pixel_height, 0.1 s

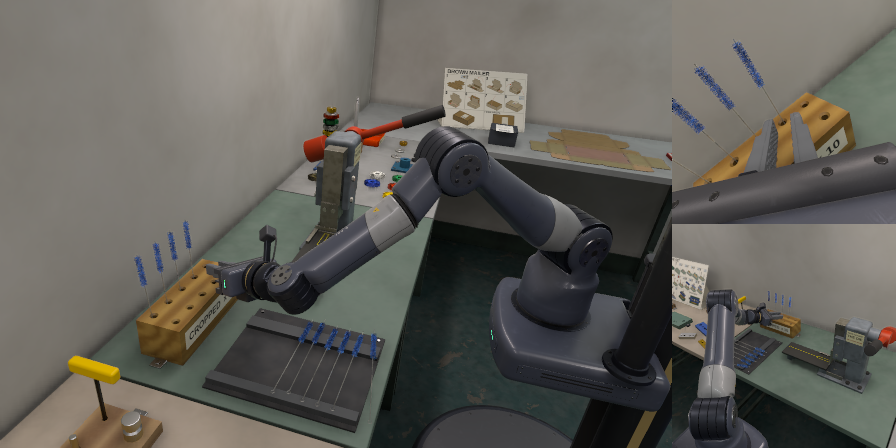R -202 539 822, -72 28 64, 69 15 71, 18. Base. Camera 660, 3 46 89, 100 -6 0

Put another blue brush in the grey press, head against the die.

R225272114485510495500 B500500500
